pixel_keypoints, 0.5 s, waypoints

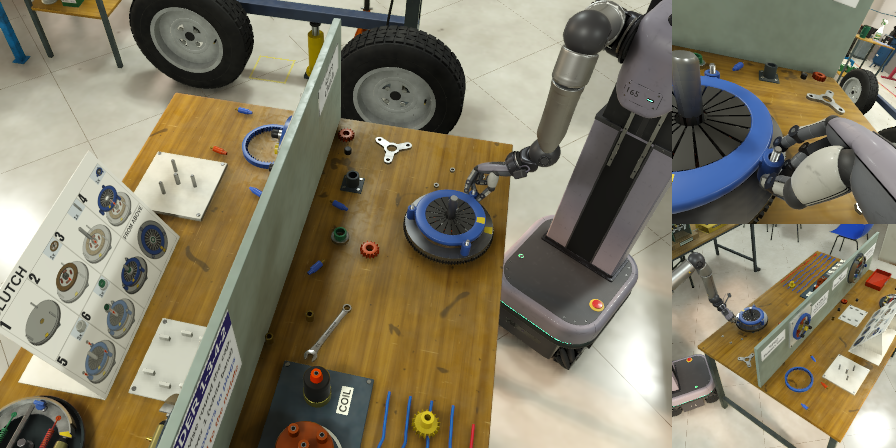R 346 -71 1576, -36 83 42, -72 -53 44, 4, tips 13 27 104, 24 54 106, 4 34 98, -8 36 47. Base. Camera 1244, 0 -63 -78

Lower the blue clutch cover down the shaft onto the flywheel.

R658395500644466495626449504t500487500i497515498m500529506r500498505 B500500500
